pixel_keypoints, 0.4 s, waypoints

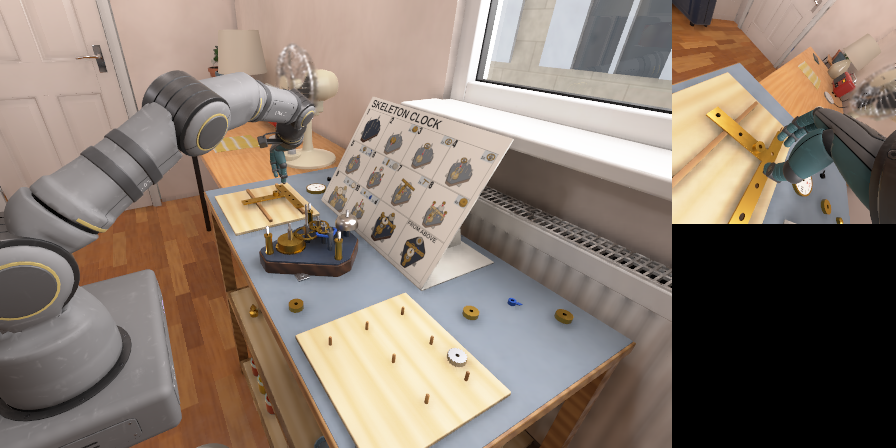R -145 -124 914, -1 87 49, -44 -44 78, 35, tips 13 15 104, 17 63 105, 3 63 105. Base. Camera 428, 1 -87 -50

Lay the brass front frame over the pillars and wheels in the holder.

R438370523445443521438430525t500499500i500500500m500500500
